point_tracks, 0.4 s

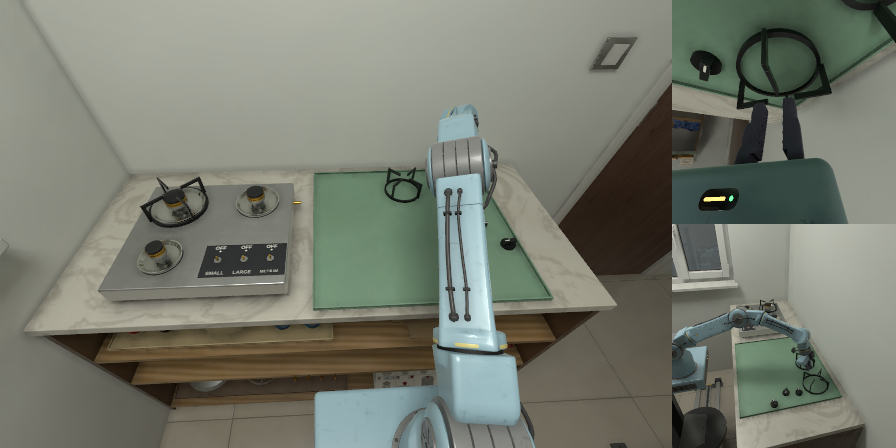R 363 -171 940, 23 46 86, -74 -49 46, 19. Base. Camera 1542, 0 -68 -73
0: (454.8, 142.0, 0.837)
1: (456.3, 171.1, 0.931)
2: (444.9, 166.1, 0.949)
base: (0.000, 0.000, 0.000)

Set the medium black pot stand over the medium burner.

0: (456.0, 147.0, 0.851)
1: (457.3, 175.2, 0.944)
2: (446.0, 170.2, 0.962)
